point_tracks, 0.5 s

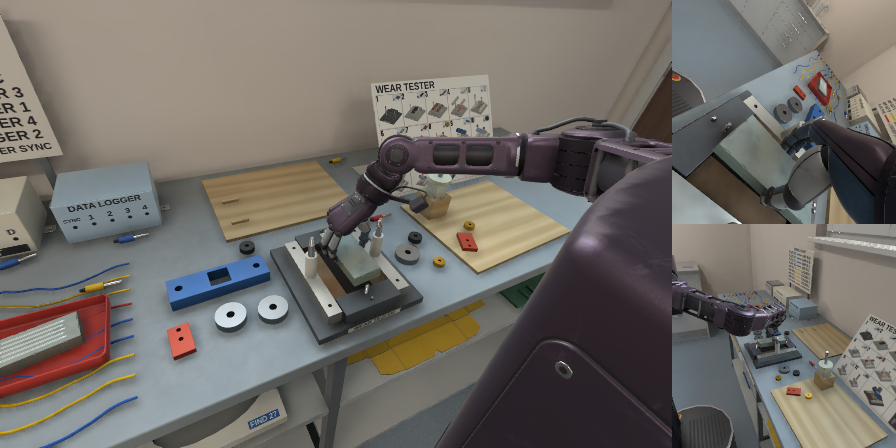R 21 48 653, -2 71 71, -88 31 -34, 48, tips 13 8 105, 20 68 105, 5 68 105, -8 35 47, -18 35 43. Base. Camera 514, 7 -79 -61
0: (349.5, 200.8, 0.568)
1: (361.4, 242.5, 0.665)
2: (330.1, 254.7, 0.641)
3: (0.013, 0.008, 0.105)
4: (0.020, 0.068, 0.105)
5: (0.005, 0.068, 0.105)
6: (-0.008, 0.035, 0.047)
7: (-0.018, 0.035, 0.043)
base: (0.000, 0.000, 0.000)

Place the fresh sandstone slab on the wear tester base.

0: (345.8, 208.0, 0.580)
1: (355.0, 248.5, 0.675)
2: (331.0, 258.2, 0.657)
3: (0.016, 0.048, 0.093)
4: (0.018, 0.047, 0.100)
5: (0.005, 0.046, 0.099)
6: (-0.008, 0.036, 0.047)
7: (-0.018, 0.034, 0.044)
